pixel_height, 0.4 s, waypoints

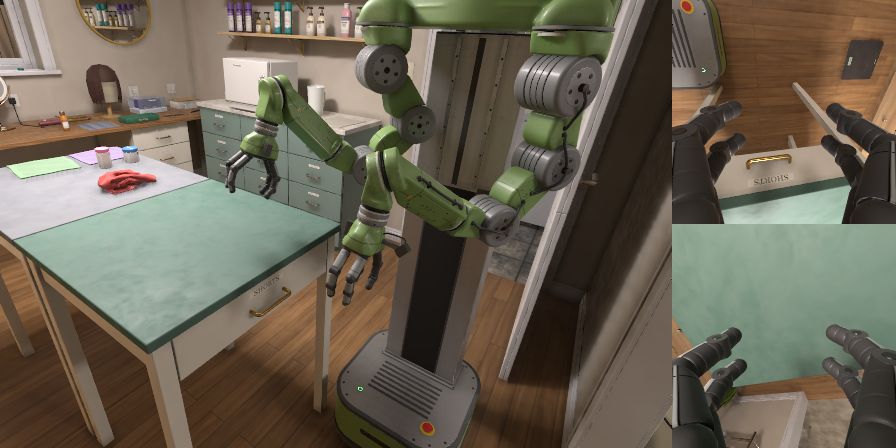R -215 361 906, -29 94 -17, 81 34 48, 80, tips 18 -48 146, 18 48 147, -18 48 146, -18 -48 147. L 53 459 625, -20 97 -11, -54 -20 -82, 81, tips 18 48 146, 18 -49 147, -18 -49 147, -18 48 147. Base. Camera 653, 2 45 89, 100 -5 0

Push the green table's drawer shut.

done
